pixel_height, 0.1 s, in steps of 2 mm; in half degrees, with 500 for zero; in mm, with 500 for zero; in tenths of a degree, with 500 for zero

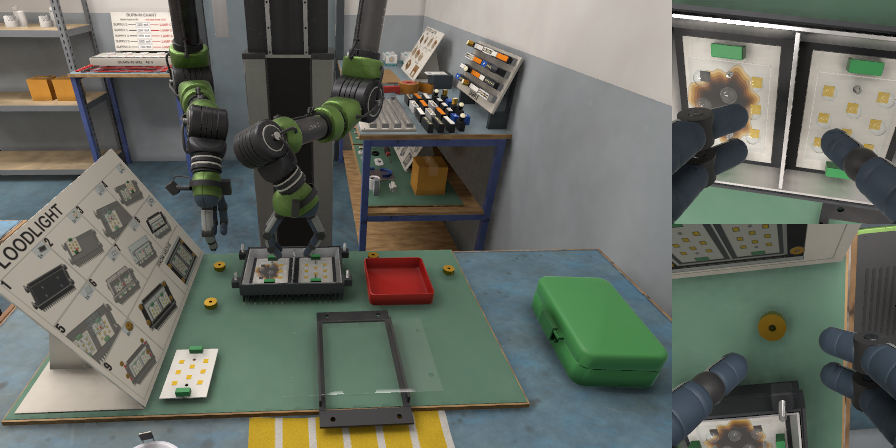R -255 492 796, 0 100 2, -5 -2 100, 42, tips 0 -30 145, 12 29 147, -12 29 146. L -84 496 751, -9 100 -1, 99 9 5, 43, tips 0 31 146, 12 -29 146, -12 -29 146. Base. Camera 1347, 1 50 87, 100 -1 0

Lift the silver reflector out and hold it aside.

R215235427500500500501t500499499i500500500m500500500 L292249425500500500499t500500500i500500500m500501500 B500500500
